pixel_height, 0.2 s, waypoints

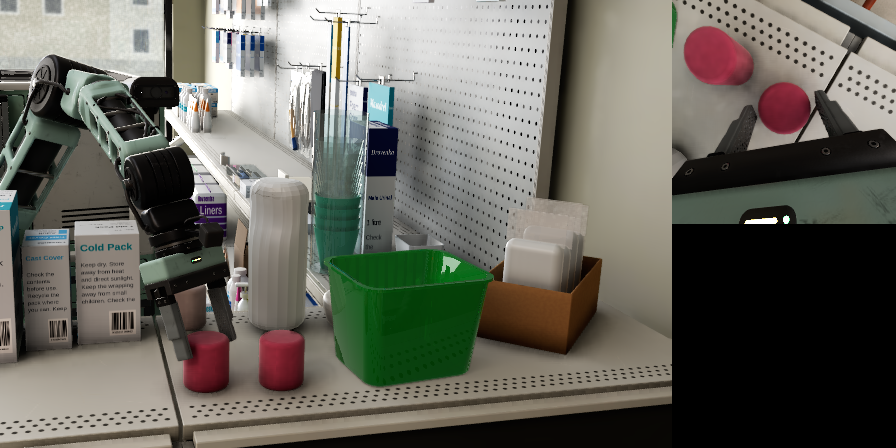R -154 418 1062, 31 93 -21, -56 0 -83, 74. Camera 477, 1 23 97, 100 -4 0

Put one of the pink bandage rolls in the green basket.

R206342059500500500472
